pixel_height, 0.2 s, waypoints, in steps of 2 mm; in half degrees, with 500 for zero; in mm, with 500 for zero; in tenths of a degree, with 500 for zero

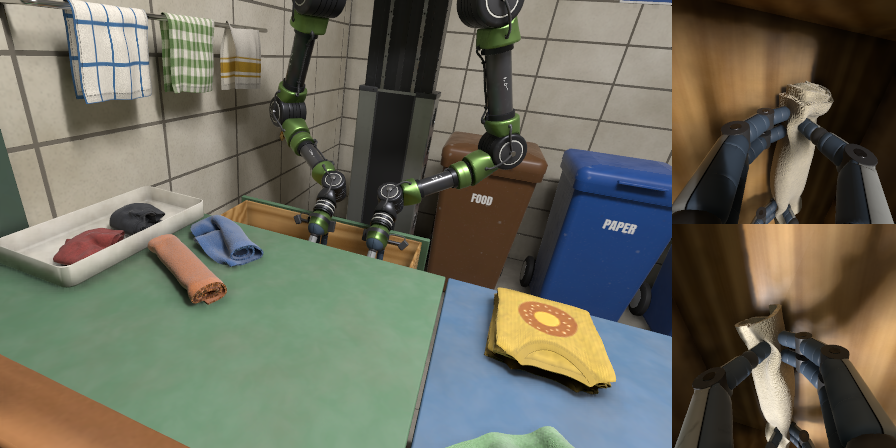R -19 582 959, -10 96 -27, 34 28 90, 8, tips 0 -23 145, 12 2 146, -12 2 146. L 142 582 894, -10 96 -26, -35 -28 -89, 9, tips 0 23 144, 12 -2 147, -12 -4 146. Base. Camera 1273, 4 43 90, 100 -8 0

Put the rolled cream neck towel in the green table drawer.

R310263345499500501492t500510497i500494498m500492496 L367280345499500500491t500491498i500509496m500507496 B500500500
